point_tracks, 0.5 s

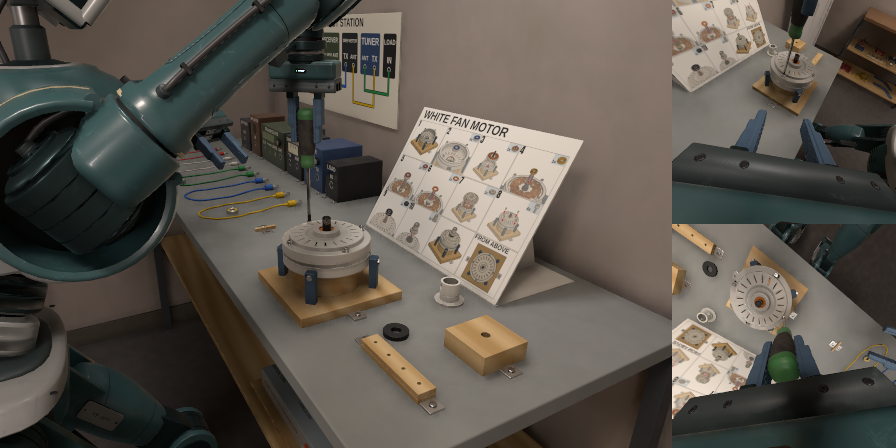R -50 -151 862, 0 93 37, -97 -9 23, 29. L -207 -128 999, 65 70 -29, -62 28 -73, 48. Base. Camera 436, 0 -93 -36
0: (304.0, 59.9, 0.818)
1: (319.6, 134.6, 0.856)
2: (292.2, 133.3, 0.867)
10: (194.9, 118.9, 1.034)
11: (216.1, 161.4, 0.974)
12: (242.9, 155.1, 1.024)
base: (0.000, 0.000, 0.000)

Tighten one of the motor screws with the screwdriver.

0: (302.2, 62.3, 0.823)
1: (304.6, 137.2, 0.856)
2: (303.6, 134.9, 0.875)
10: (195.0, 118.9, 1.034)
11: (216.2, 161.4, 0.974)
12: (243.0, 155.1, 1.024)
